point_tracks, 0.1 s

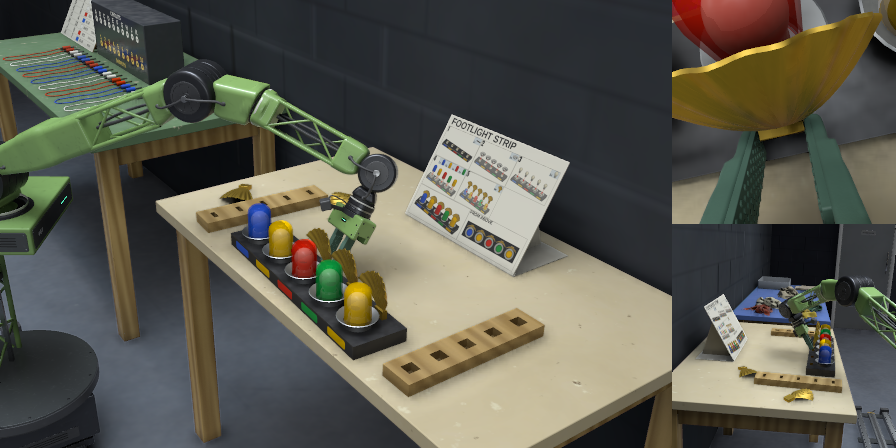R -17 97 1875, -47 88 13, -51 -38 77, 29. Base. Camera 959, 0 -90 -44
0: (352.0, 219.3, 1.860)
1: (332.9, 269.8, 1.856)
2: (322.2, 260.8, 1.894)
base: (0.000, 0.000, 0.000)

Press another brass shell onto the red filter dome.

0: (351.7, 220.9, 1.862)
1: (329.3, 268.7, 1.869)
2: (324.8, 264.9, 1.885)
